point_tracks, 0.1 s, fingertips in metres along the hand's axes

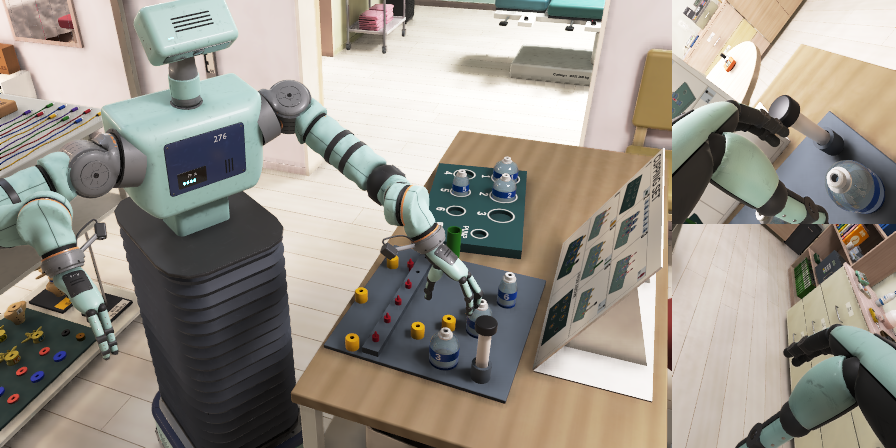R -381 177 1046, 3 84 54, 59 42 -69, 81, tips 13 -10 103, 18 89 104, 3 90 105. L 212 145 1207, 4 84 54, -87 -24 44, 71, tips 12 2 105, 20 -81 105, 5 -81 105. Base. Camera 925, -3 -85 -53
0: (81.1, 273.0, 0.982)
1: (89.0, 316.5, 1.081)
2: (110.1, 349.7, 1.011)
3 thumb: (0.013, -0.010, 0.103)
4 index: (0.018, 0.089, 0.104)
5 middle: (0.003, 0.090, 0.105)
10: (452.4, 247.7, 1.142)
11: (425.9, 293.5, 1.226)
12: (471.9, 307.7, 1.187)
13 thumb: (0.012, 0.002, 0.105)
14 index: (0.020, -0.081, 0.105)
15 middle: (0.005, -0.081, 0.105)
base: (0.000, 0.000, 0.000)

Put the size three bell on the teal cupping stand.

0: (81.4, 272.7, 0.982)
1: (89.3, 316.2, 1.081)
2: (110.4, 349.4, 1.012)
10: (451.4, 262.4, 1.151)
11: (425.2, 306.8, 1.236)
12: (470.5, 322.0, 1.195)
14 index: (0.020, -0.080, 0.105)
